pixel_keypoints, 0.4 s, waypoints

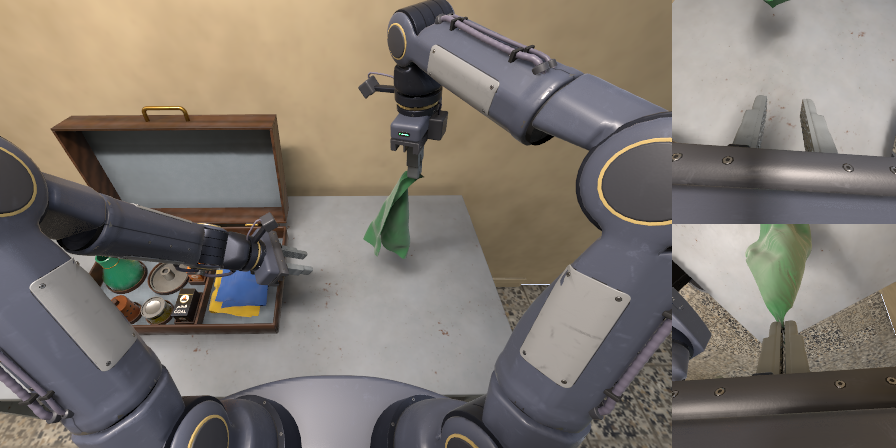R 146 -100 562, 15 68 72, 49 -68 54, 2. L -73 87 684, 70 21 68, 35 74 -58, 32. Base. Head 0 52. Camera 799, 0 -62 -78

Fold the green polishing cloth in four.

R580326500576422503579414497 L421545500 B500500500
